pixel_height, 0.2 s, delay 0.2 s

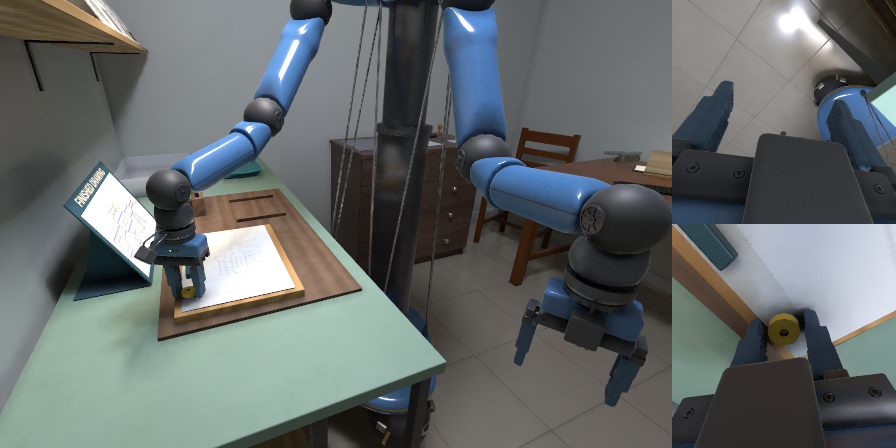R -309 430 602, 0 100 0, 100 0 -5, 39. L 310 366 335, 0 100 0, -80 0 60, 94. Base. Camera 481, 0 41 91, 100 -1 0

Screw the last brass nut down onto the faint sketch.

R188289051500416500500 L563370115 B500500500
